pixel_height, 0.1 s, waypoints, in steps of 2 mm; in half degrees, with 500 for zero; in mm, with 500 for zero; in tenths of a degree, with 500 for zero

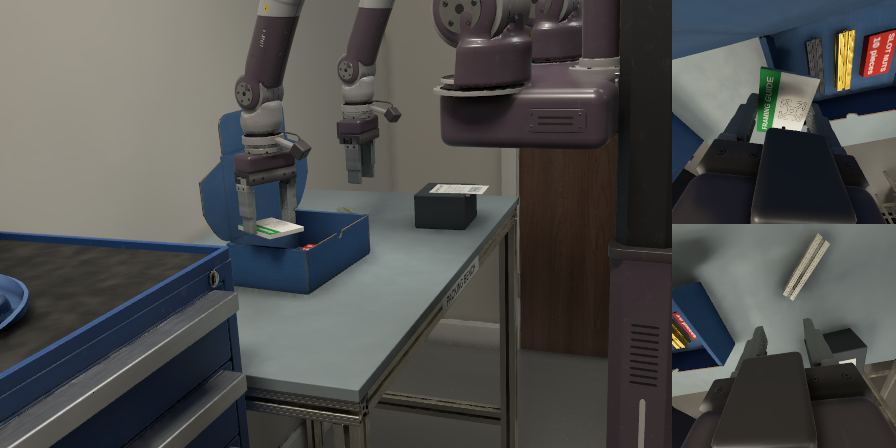R 32 364 1739, -1 100 0, 46 0 89, 54. L -137 363 1386, 0 100 -1, 79 1 61, 70. Base. Camera 1266, -2 26 97, 100 6 0

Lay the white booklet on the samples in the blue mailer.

R361173451500499500500 L276216451501481499498 B500500500
